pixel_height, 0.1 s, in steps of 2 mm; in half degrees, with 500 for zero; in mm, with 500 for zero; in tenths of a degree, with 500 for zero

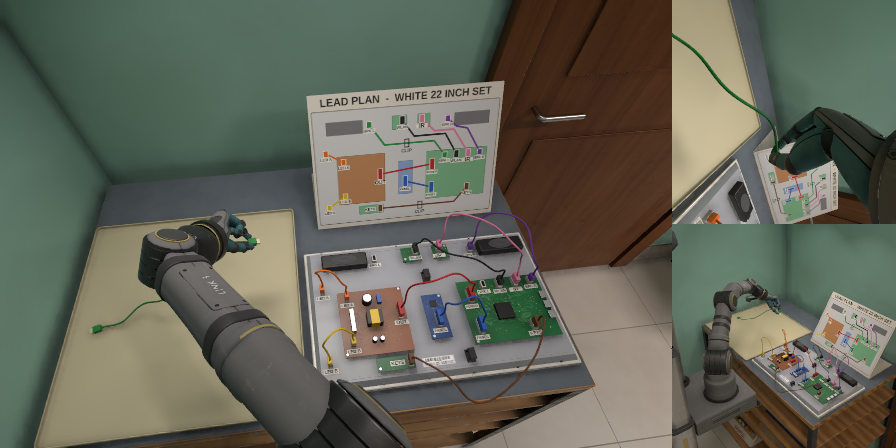R -157 585 389, 50 84 20, -30 -5 95, 2, tips 13 29 104, 13 50 105, 5 38 52. Base. Camera 1601, 0 81 59, 100 0 0

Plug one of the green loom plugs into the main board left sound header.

R243222540494509517498t501512496i502490496m500500500 B500500500
